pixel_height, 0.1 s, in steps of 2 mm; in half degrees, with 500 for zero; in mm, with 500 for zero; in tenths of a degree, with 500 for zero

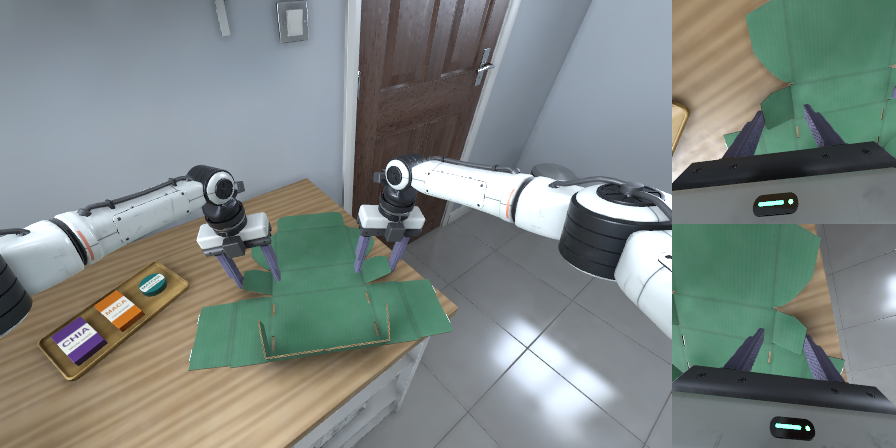R 93 541 462, -14 99 -2, 98 14 14, 72. L -176 536 421, 14 99 2, 98 -14 15, 73. Base. Camera 1357, 0 66 75, 100 0 0

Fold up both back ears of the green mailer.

R367261416499500508499 L259274416501500492499 B500500500
